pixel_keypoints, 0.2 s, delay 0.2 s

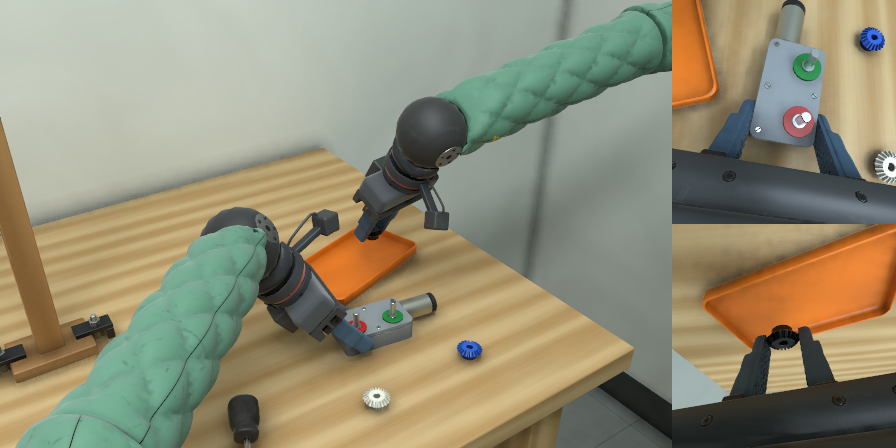R 53 5 1005, -32 57 76, -74 36 -58, 29. L 20 134 870, 60 52 60, 41 45 -80, 56. Camera 575, -2 -86 -50

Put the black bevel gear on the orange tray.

R559442518532512507523518524 L455589501526677506504633496
